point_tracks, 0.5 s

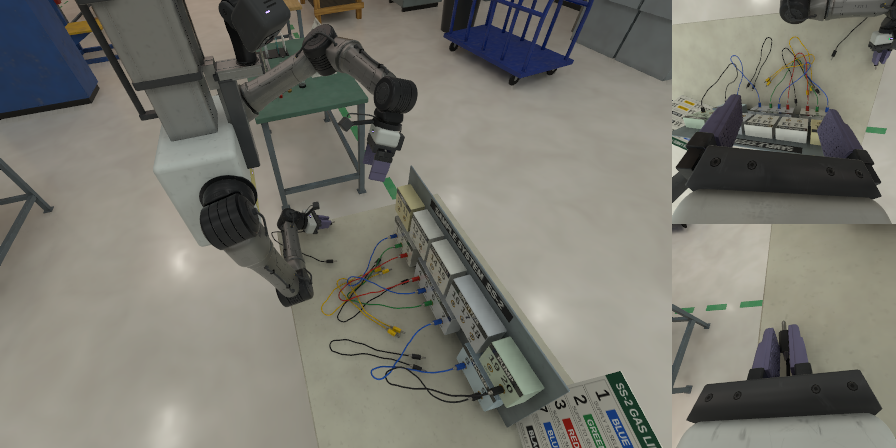R -41 -7 1345, 85 4 53, 37 68 -63, 15. L 95 -141 803, -22 84 50, -6 -52 85, 94. Base. Camera 1033, -6 -67 -74
0: (299.3, 220.1, 1.281)
1: (323.8, 218.5, 1.356)
2: (326.7, 224.1, 1.334)
10: (387.2, 118.3, 0.743)
11: (369.5, 158.4, 0.852)
12: (376.9, 175.5, 0.755)
base: (0.000, 0.000, 0.000)

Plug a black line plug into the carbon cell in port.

0: (303.5, 233.9, 1.176)
1: (330.8, 233.2, 1.245)
2: (332.6, 236.9, 1.232)
10: (387.3, 118.4, 0.743)
11: (369.6, 158.5, 0.851)
12: (377.0, 175.5, 0.754)
